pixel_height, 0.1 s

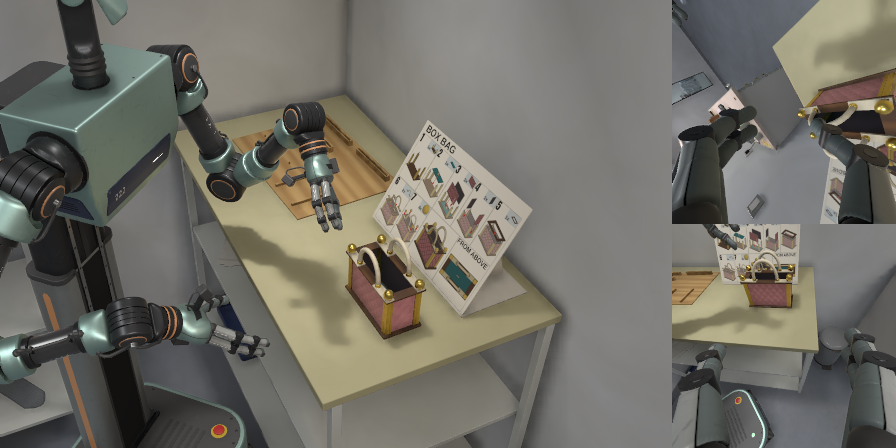R -170 1035 998, 72 50 49, 56 0 -83, 126, tips 0 -75 146, 12 74 147, -12 74 147. L 7 987 1247, 28 71 -65, 23 60 76, 59, tips 0 39 146, 12 -38 147, -12 -38 147. Base. Camera 1251, 1 62 78, 100 -1 0

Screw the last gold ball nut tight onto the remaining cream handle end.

done
